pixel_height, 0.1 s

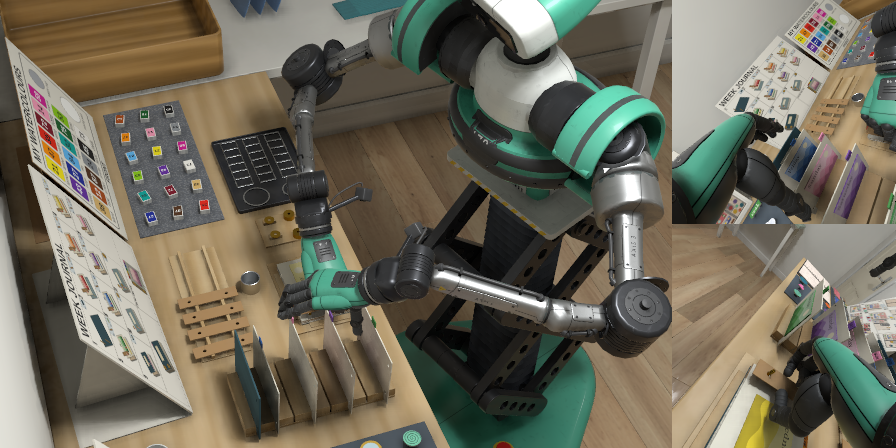R 6 1525 1349, -2 100 -9, 33 -8 -94, 10, tips 18 30 106, 18 64 108, 6 44 64, -10 42 57, -22 41 52. L -10 1347 1167, -21 98 8, 93 22 -29, 96, tips 15 12 123, 21 -106 124, 4 -106 125, -13 -107 122, -28 -104 102. Base. Camera 1553, 1 70 71, 100 -1 0

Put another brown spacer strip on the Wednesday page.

R332308015500500500490t500503499i500495497m500500500r500500500l500500500 L322315206 B500500500
